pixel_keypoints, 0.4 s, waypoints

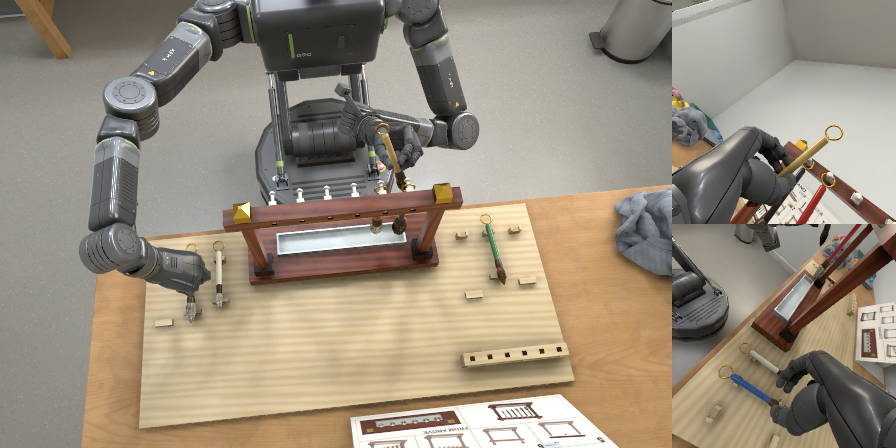R -307 107 1036, -22 42 88, 97 0 25, 23, tips 15 28 124, 23 66 125, 6 66 125, -10 40 66, -22 39 60. L 114 -117 994, -9 77 -63, -89 22 40, 7, tips 17 -37 123, 22 -61 124, 4 -58 121, -10 -40 65, -21 -40 59. Base. Camera 1090, -2 -41 -91

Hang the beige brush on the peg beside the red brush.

R345546500334579499359578501t500500500i500500500m499499500r500500499l500500500 L519370496511443509521442517t500491497i500504499m500504499r500500500l500500501 B500500500
